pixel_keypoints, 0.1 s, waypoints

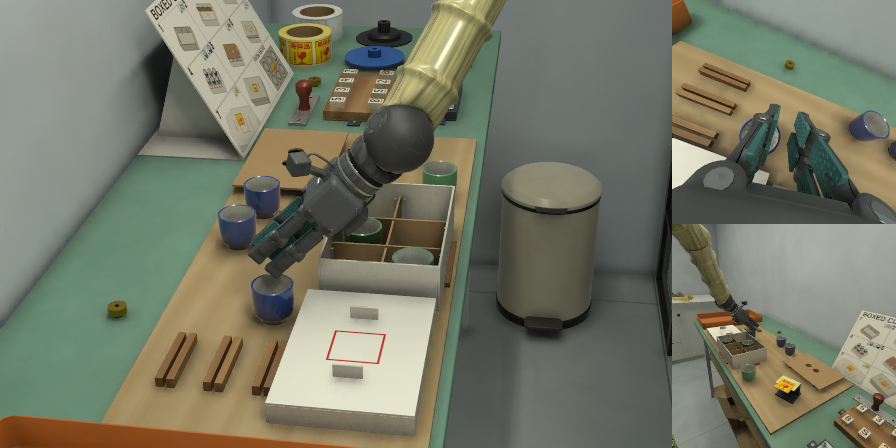R -83 35 1460, -69 61 38, 6 -48 88, 22. Base. Camera 1614, -3 -88 -47

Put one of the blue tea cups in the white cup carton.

R497465504432561503436537503 B500500500
